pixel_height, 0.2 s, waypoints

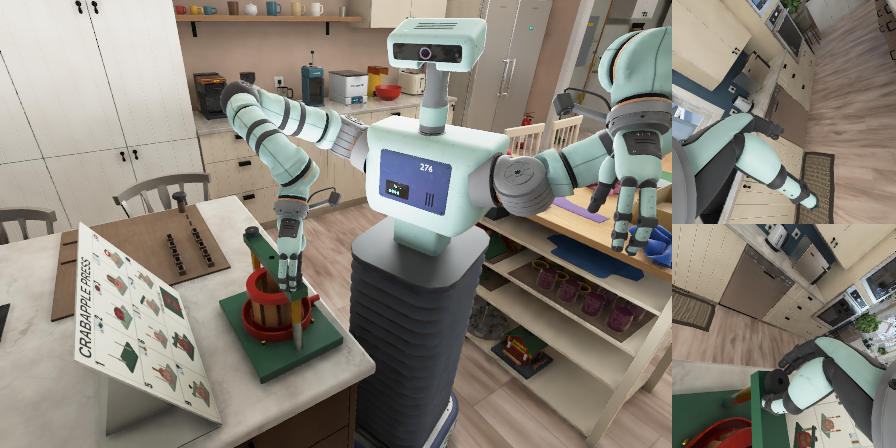R -77 428 552, 1 100 0, -15 0 -99, 42, tips 13 12 105, 17 67 105, 3 67 105. L 342 221 397, 0 100 0, 26 0 97, 81, tips 13 10 103, 18 -89 104, 3 -90 105. Base. Camera 644, 0 49 87, 100 -1 0

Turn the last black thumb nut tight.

R293276215500500500499t500502500i500497500m500498500 L607223422 B500500500
